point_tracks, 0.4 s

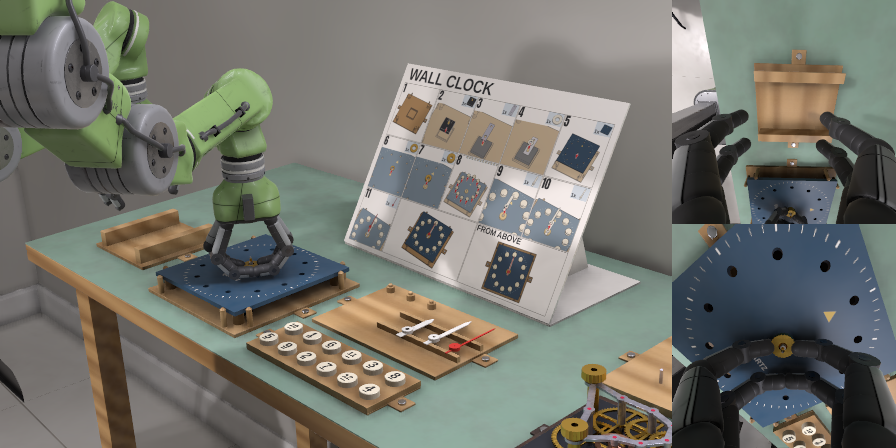R -118 74 1435, 6 94 35, 99 -11 13, 16, tips 20 -16 131, 18 15 129, -18 6 126, -18 -5 126. L -311 -52 1604, 6 94 35, 76 -27 59, 80, tips 18 48 147, 18 -48 147, -18 -48 146, -18 48 146. Base. Camera 588, -6 -93 -35
0: (244.9, 195.4, 1.394)
1: (239.9, 276.6, 1.433)
2: (264.8, 273.8, 1.438)
3: (0.020, -0.016, 0.131)
4: (0.018, 0.015, 0.129)
5: (-0.018, 0.006, 0.126)
6: (-0.018, -0.005, 0.126)
10: (129.9, 117.0, 1.562)
11: (166.5, 182.7, 1.634)
12: (111.7, 198.3, 1.575)
13: (0.018, 0.048, 0.147)
14: (0.018, -0.048, 0.147)
15: (-0.018, -0.048, 0.146)
16: (-0.018, 0.048, 0.146)
base: (0.000, 0.000, 0.000)

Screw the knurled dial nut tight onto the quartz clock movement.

0: (238.1, 195.7, 1.395)
1: (239.3, 274.4, 1.442)
2: (252.7, 276.1, 1.433)
3: (0.018, -0.008, 0.125)
4: (0.018, -0.001, 0.122)
5: (-0.018, 0.001, 0.123)
6: (-0.018, 0.000, 0.123)
10: (130.0, 117.1, 1.563)
11: (166.8, 182.7, 1.634)
12: (111.7, 198.4, 1.575)
